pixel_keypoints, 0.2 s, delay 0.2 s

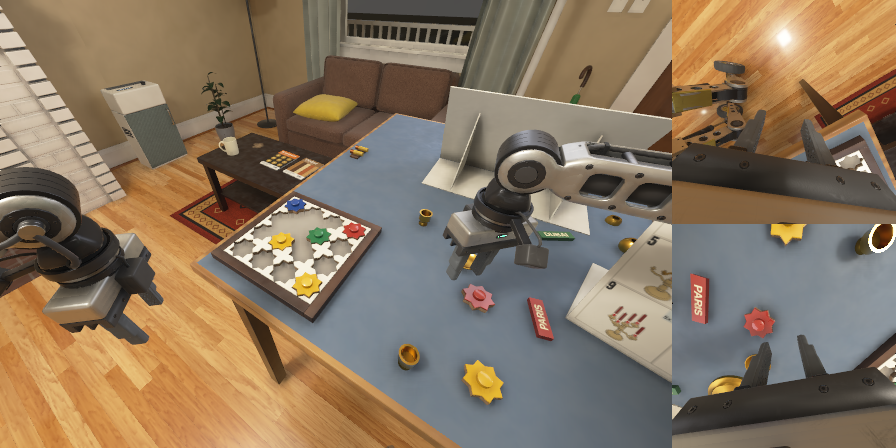R 227 79 449, -1 74 68, -98 14 -17, 37. L -284 138 382, 0 74 68, -14 -67 73, 50. Base. Camera 442, 0 -74 -67

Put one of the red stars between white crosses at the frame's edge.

R683514521664581516636590517 L259562500
